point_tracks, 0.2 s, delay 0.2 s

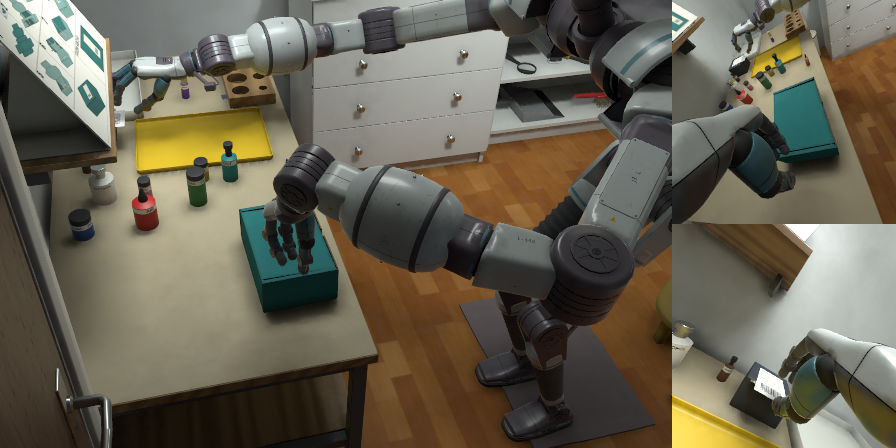R -519 -304 1851, -63 66 42, -76 -38 -53, 34, tips 21 31 153, 30 85 155, 6 85 154. L -76 64 1371, 9 85 51, 58 37 -73, 30, tips 21 -33 153, 30 -83 154, 6 -83 154. Base. Camera 1913, 2 -75 -66
0: (153.4, 66.3, 1.800)
1: (138.1, 106.9, 1.865)
2: (118.8, 96.9, 1.837)
3: (0.021, 0.031, 0.153)
4: (0.030, 0.085, 0.155)
5: (0.006, 0.085, 0.154)
10: (286.1, 201.7, 1.310)
11: (301.6, 263.2, 1.353)
12: (287.2, 252.2, 1.389)
13: (0.021, -0.033, 0.153)
14: (0.030, -0.083, 0.154)
15: (0.006, -0.083, 0.154)
base: (0.000, 0.000, 0.000)

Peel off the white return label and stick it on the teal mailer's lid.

0: (151.4, 70.1, 1.806)
1: (136.2, 110.4, 1.870)
2: (117.0, 100.5, 1.842)
10: (285.7, 201.9, 1.309)
11: (301.2, 263.4, 1.352)
12: (286.8, 252.4, 1.389)
13: (0.021, -0.032, 0.153)
15: (0.006, -0.082, 0.154)
